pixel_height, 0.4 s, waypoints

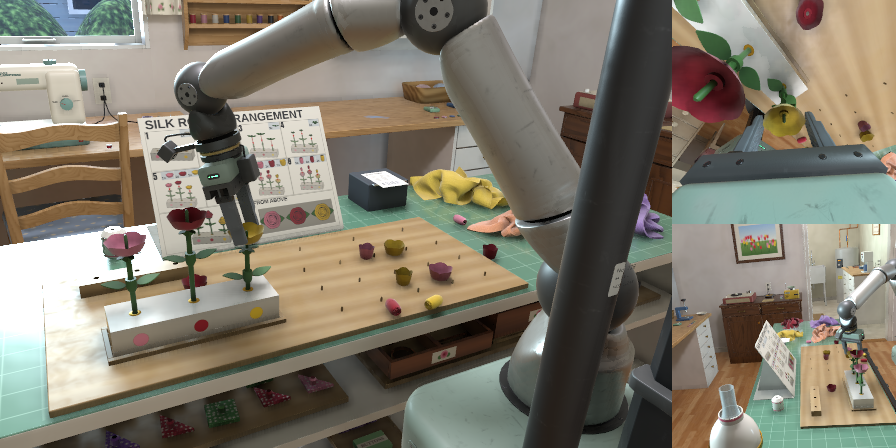R -134 355 811, 26 97 -3, 13 0 99, 59. Camera 526, 1 39 92, 100 -3 0

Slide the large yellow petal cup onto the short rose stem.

R245233162500500500510
